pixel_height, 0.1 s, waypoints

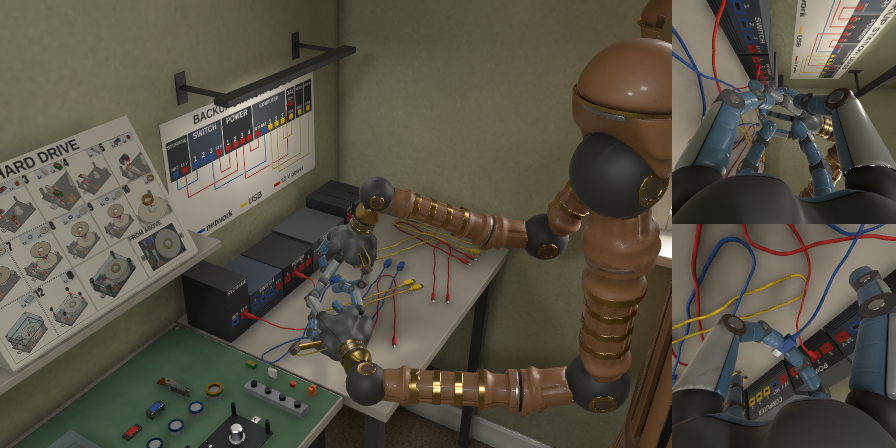R -6 941 1381, -35 93 10, -80 -35 48, 9, tips 0 -14 162, 116 0 177, -1 14 162, -125 0 173. L -22 876 1211, -28 0 96, -68 -71 -19, 43, tips 0 32 179, 31 0 179, 0 -31 179, -31 0 179. Base. Camera 1011, 0 49 87, 100 0 0

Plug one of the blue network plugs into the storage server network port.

R334281071512486523491t500513490i500500500m501480484r509500504 L326299134500500500501t500500500i500500500m500500500r500500500 B500499500
